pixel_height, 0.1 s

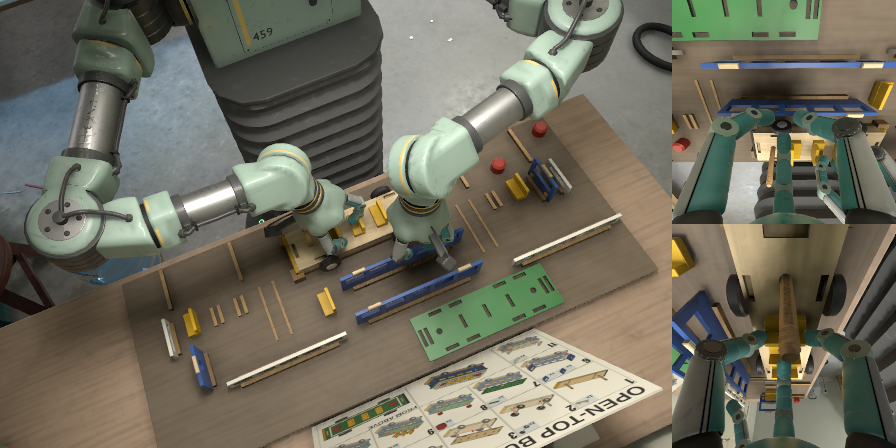R -64 837 410, 30 95 13, 11 -17 98, 38, tips 0 -30 146, 27 17 146, -16 9 143. L 61 796 352, 0 100 0, -62 0 -79, 26, tips 0 21 146, 18 -10 146, -18 -10 147. Base. Camera 914, -8 89 44, 100 9 0

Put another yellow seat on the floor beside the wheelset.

R342224076500500500501t500498500i500501500m500500500 L413246096500499500500t500500501i500499501m500500500 B500500500
